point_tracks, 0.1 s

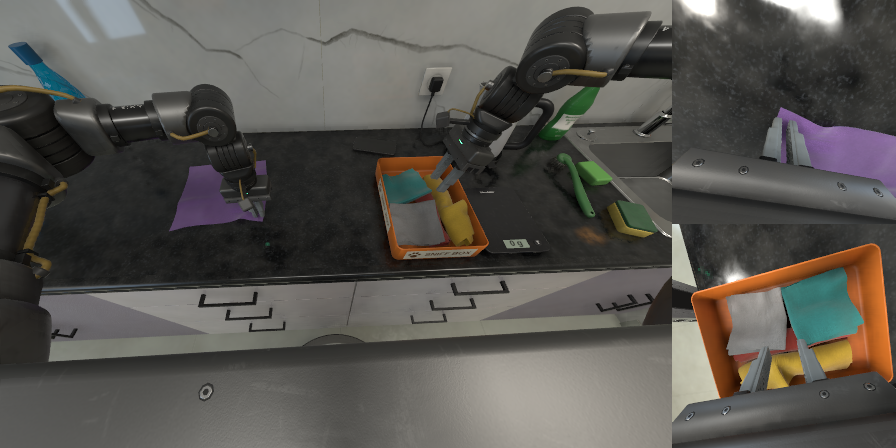R 260 -108 562, -27 59 76, -6 -80 60, 37. L -220 -33 635, 0 56 83, -99 9 -6, 8. Base. Head -3 56. Camera 522, 0 -56 -83
0: (473.8, 137.6, 0.471)
1: (442.6, 187.8, 0.545)
2: (434.8, 172.4, 0.579)
10: (242.9, 181.2, 0.536)
11: (252.3, 211.7, 0.634)
12: (262.4, 210.9, 0.636)
base: (0.000, 0.000, 0.000)
head: (-0.054, 0.979)

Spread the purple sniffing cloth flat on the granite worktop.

0: (473.8, 137.7, 0.472)
1: (442.6, 187.8, 0.546)
2: (434.8, 172.4, 0.580)
10: (251.0, 184.5, 0.534)
11: (259.0, 215.0, 0.632)
12: (269.4, 213.9, 0.634)
